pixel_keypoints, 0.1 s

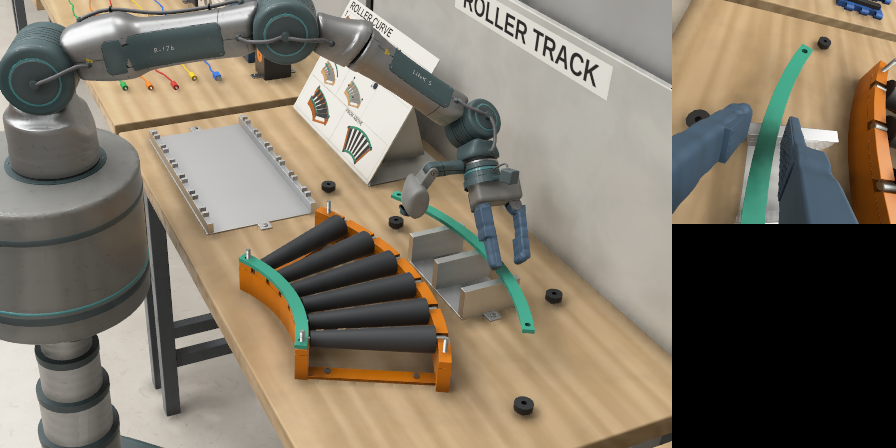R 277 64 1621, 15 96 -23, -97 10 -22, 32. Base. Camera 1838, 3 -85 -52

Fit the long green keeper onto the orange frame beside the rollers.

R648464505675562505647567505 B500500500
